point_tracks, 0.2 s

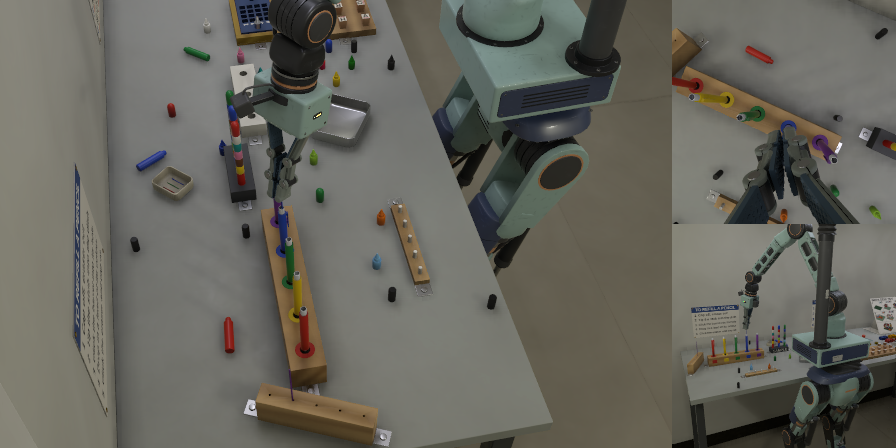R -84 -56 1284, -15 76 64, -77 -49 41, 2. Base. Camera 1921, 0 -65 -76
0: (287.6, 118.6, 1.207)
1: (284.3, 189.1, 1.279)
2: (273.4, 182.1, 1.288)
base: (0.000, 0.000, 0.000)

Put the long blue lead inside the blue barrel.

0: (288.4, 128.4, 1.223)
1: (284.3, 197.3, 1.295)
2: (274.5, 190.9, 1.303)
